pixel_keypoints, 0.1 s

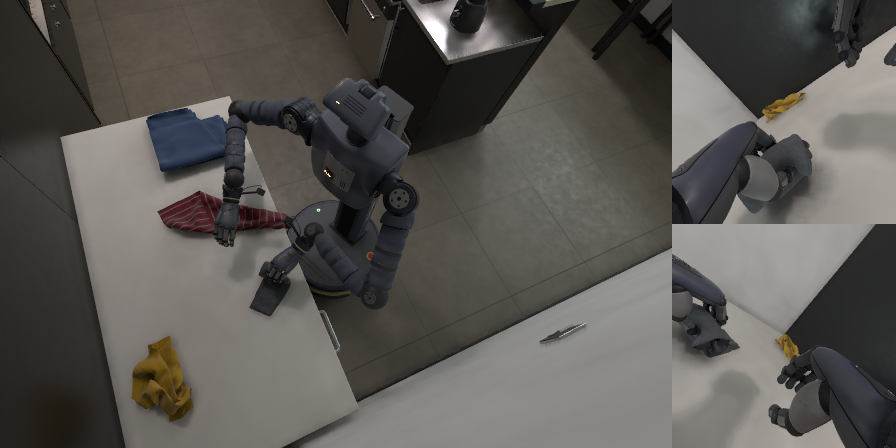R -381 58 1451, -14 81 57, -2 57 -82, 30, tips 15 24 124, 21 69 125, 4 69 125, -13 70 122, -28 72 109. L -231 182 1466, -42 65 64, 58 -36 74, 6, tips 18 -43 121, 16 -65 126, 3 -62 126, -13 -58 122, -28 -58 110. Base. Camera 2252, 11 -41 -90

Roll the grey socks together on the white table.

R395482500397515503394529497t500500500i500500500m500500500r500500500l500500500 L444545484438570490436573496t503469482i504527489m501513494r501502500l500501500 B500500500
